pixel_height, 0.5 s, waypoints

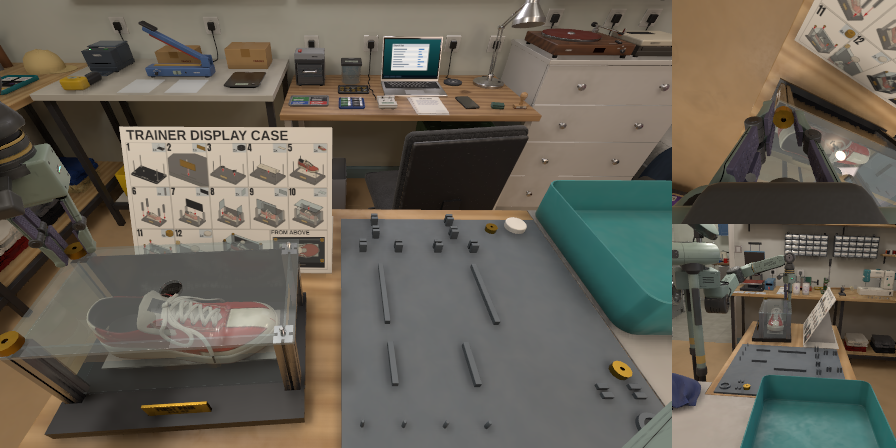R -398 340 338, 0 100 0, 88 0 47, 24. Base. Head -29 41. Camera 534, 0 66 75, 100 0 0

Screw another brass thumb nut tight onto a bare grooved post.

R071244194500476500511 B500500500
